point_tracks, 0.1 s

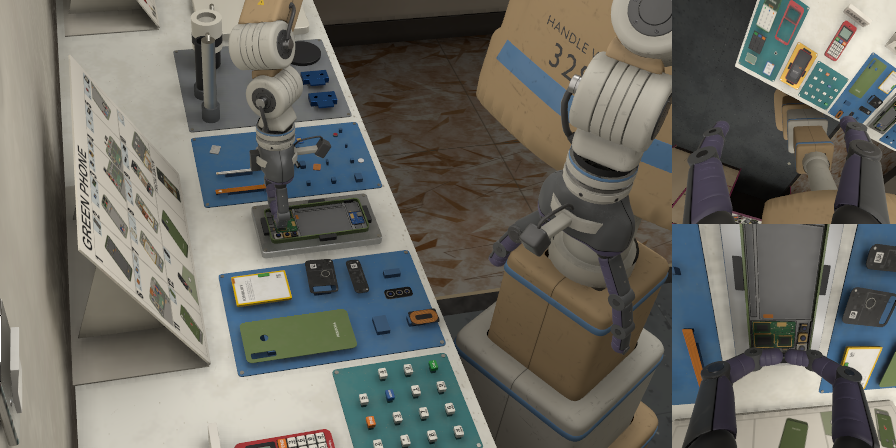R -95 -8 1538, -2 80 59, 25 58 -78, 1, tips 0 -9 130, 0 8 131. L 218 70 927, -6 72 69, -69 -53 49, 126, tips 0 75 146, 0 -74 147. Base. Camera 1096, 6 -72 -69
0: (275.1, 155.6, 1.466)
1: (275.2, 214.4, 1.546)
2: (277.9, 221.9, 1.529)
3: (0.000, -0.009, 0.130)
4: (0.000, 0.008, 0.131)
10: (587.0, 205.1, 0.844)
11: (499.5, 254.2, 0.963)
12: (620.0, 338.8, 0.891)
13: (0.000, 0.075, 0.146)
14: (0.000, -0.074, 0.147)
base: (0.000, 0.000, 0.000)

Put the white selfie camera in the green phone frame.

0: (272.6, 159.6, 1.463)
1: (272.6, 218.5, 1.542)
2: (275.1, 225.6, 1.527)
3: (0.000, -0.006, 0.128)
4: (0.000, 0.003, 0.128)
10: (587.1, 205.1, 0.844)
11: (499.6, 254.1, 0.963)
12: (620.1, 338.7, 0.891)
